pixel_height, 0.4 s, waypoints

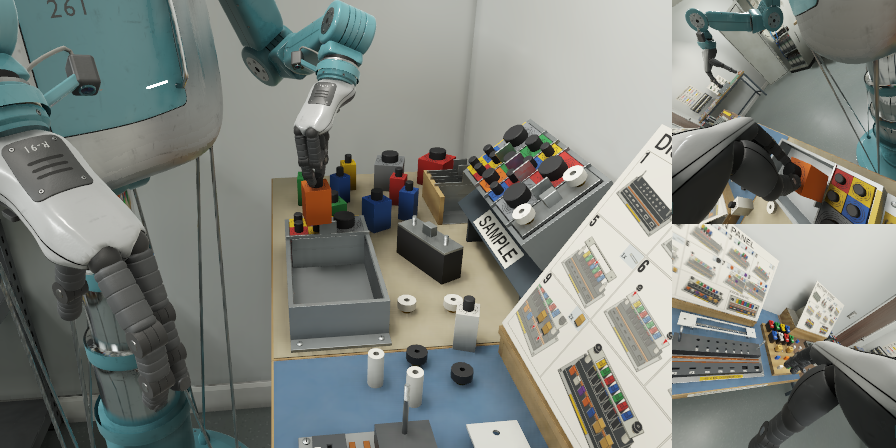R -147 240 302, 0 100 0, 77 0 -64, 96, tips 15 -12 123, 21 106 124, 4 106 125. L -34 338 813, 0 100 1, 34 -1 94, 7, tips 15 -31 124, 15 -61 126, 7 -44 64. Base. Camera 512, 0 46 89, 100 1 0

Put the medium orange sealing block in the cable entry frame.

R113337272500500500500 L302193151499508500493t502480493i503519493m500500500 B500500500
